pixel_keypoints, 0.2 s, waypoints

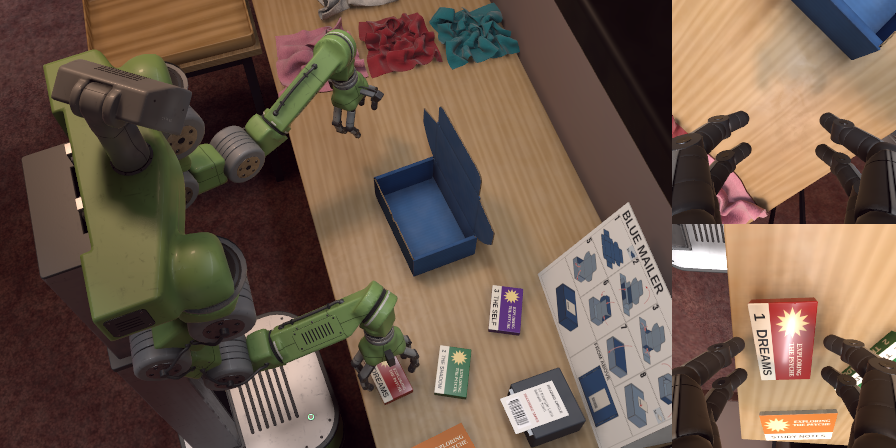R 110 313 1656, 15 63 76, 92 -38 13, 78, tips 18 -46 147, 18 47 147, -18 48 147, -18 -49 147. L 56 -259 1876, 23 44 87, -48 82 -29, 69, tips 19 43 146, 18 -43 146, -18 -43 147, -18 43 147. Base. Camera 2398, -9 -50 -86

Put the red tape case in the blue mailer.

R544678510532733510567708509t500503500i500488500m500489500r500512500 L511296500512363499531317501t500500500i500500500m500500500r500501500 B500500500
